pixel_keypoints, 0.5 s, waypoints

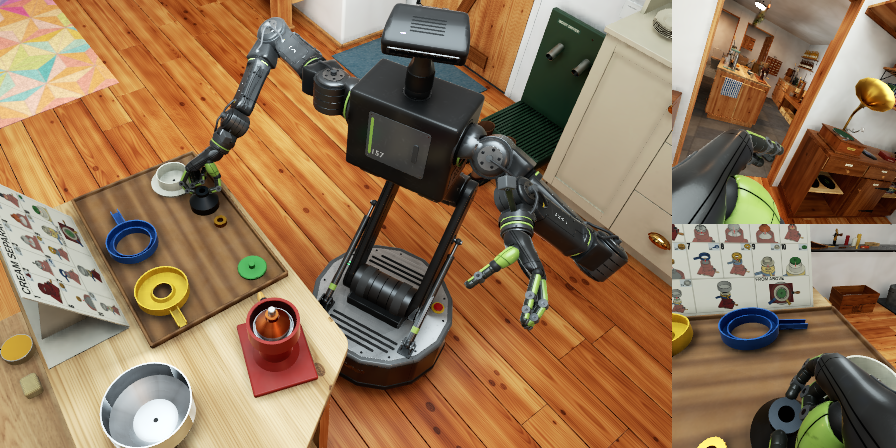R -375 -81 1562, 2 96 28, -99 5 -9, 19, tips 17 22 107, 17 69 108, 7 44 64, -10 41 57, -21 40 52. L 284 134 979, -64 75 -13, -65 -45 62, 96, tips 15 12 123, 21 -106 124, 4 -106 125, -13 -107 122, -28 -104 102. Base. Camera 1965, 3 -65 -76

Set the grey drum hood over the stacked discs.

R359369472368435473359435474t500507497i501491497m500502499r499501499l500502498 L700535500 B500500500
